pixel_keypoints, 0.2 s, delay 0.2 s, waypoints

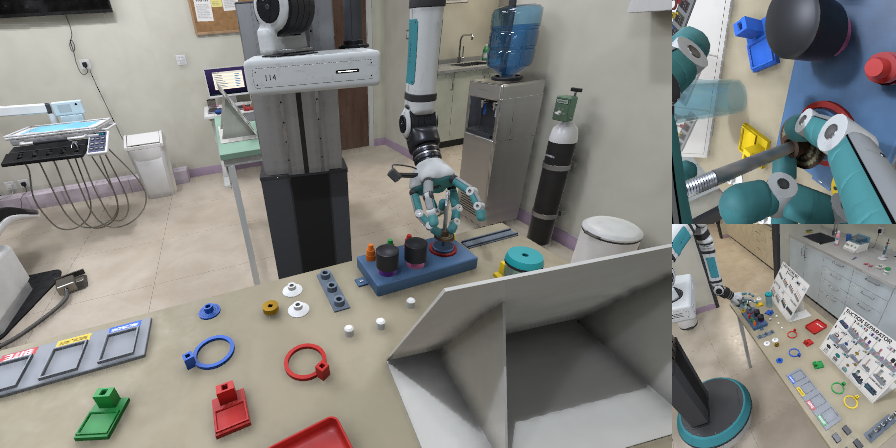R 228 6 730, 16 95 -27, 53 15 84, 63, tips 0 -84 147, 14 -5 149, -13 -17 93, -8 11 148, -75 -24 147. Base. Camera 1319, -7 -87 -48

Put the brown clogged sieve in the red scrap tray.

R582404464609475475608482472t500500500i492504496m500500501r505495496l500500500 B501499500
